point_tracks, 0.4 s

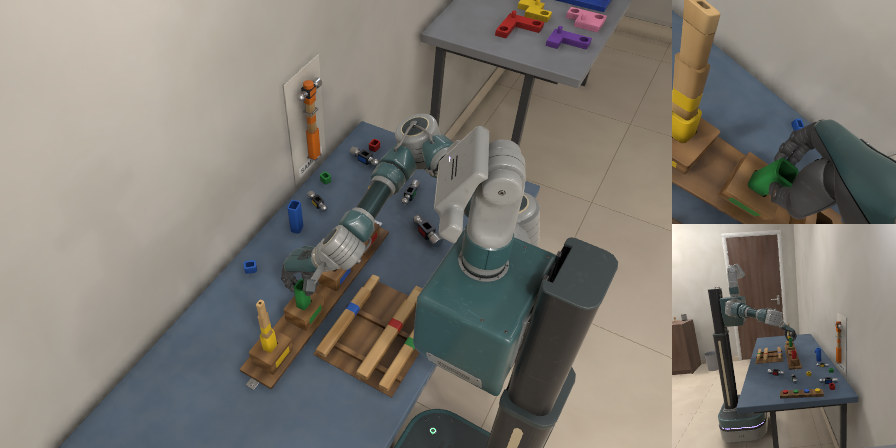R -79 150 1469, 2 67 74, -86 -36 35, 21, tips 15 31 124, 23 67 125, 6 67 125, -10 42 56, -22 41 51. Base. Camera 1304, -4 -67 -74
0: (297.4, 254.9, 1.380)
1: (308.5, 291.1, 1.462)
2: (293.5, 284.0, 1.476)
3: (0.015, 0.031, 0.124)
4: (0.023, 0.067, 0.125)
5: (0.006, 0.067, 0.125)
6: (-0.010, 0.042, 0.056)
7: (-0.022, 0.041, 0.051)
base: (0.000, 0.000, 0.000)

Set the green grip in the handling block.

0: (297.8, 258.0, 1.387)
1: (306.1, 292.5, 1.472)
2: (296.6, 288.0, 1.481)
3: (0.016, 0.047, 0.118)
4: (0.022, 0.058, 0.123)
5: (0.005, 0.058, 0.121)
6: (-0.010, 0.043, 0.056)
7: (-0.021, 0.041, 0.051)
